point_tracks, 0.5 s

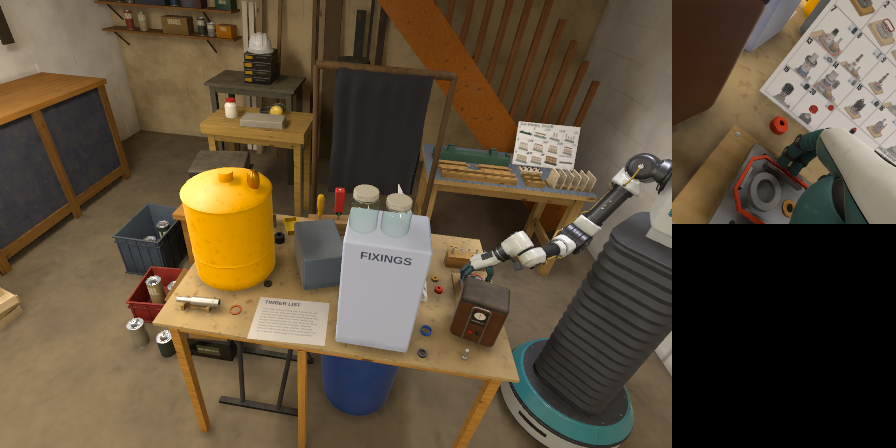R 538 221 1436, -5 81 58, -99 -12 9, 60, tips 16 9 125, 24 84 125, 6 83 125, -10 43 56, -22 42 51. Base. Camera 1038, 5 -82 -57
0: (482.8, 256.7, 1.366)
1: (484.7, 281.6, 1.432)
2: (463.6, 278.8, 1.440)
3: (0.016, 0.009, 0.125)
4: (0.024, 0.084, 0.125)
5: (0.006, 0.083, 0.125)
6: (-0.010, 0.043, 0.056)
7: (-0.022, 0.042, 0.051)
base: (0.000, 0.000, 0.000)

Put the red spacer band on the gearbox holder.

0: (482.5, 257.4, 1.369)
1: (482.4, 282.0, 1.436)
2: (465.3, 279.7, 1.442)
3: (0.015, 0.024, 0.123)
4: (0.023, 0.076, 0.125)
5: (0.006, 0.076, 0.124)
7: (-0.021, 0.041, 0.051)
base: (0.000, 0.000, 0.001)
